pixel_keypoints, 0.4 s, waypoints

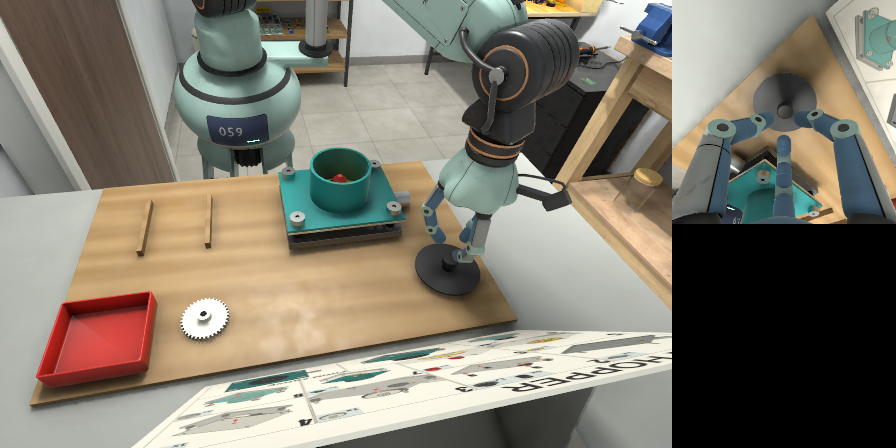R 173 24 543, -4 71 70, -84 35 -41, 27, tips 0 -21 147, 19 11 146, -18 11 147. Base. Camera 470, 5 -70 -71

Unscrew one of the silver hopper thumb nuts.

R613338484603454467580450507t500508500i494497500m508495500
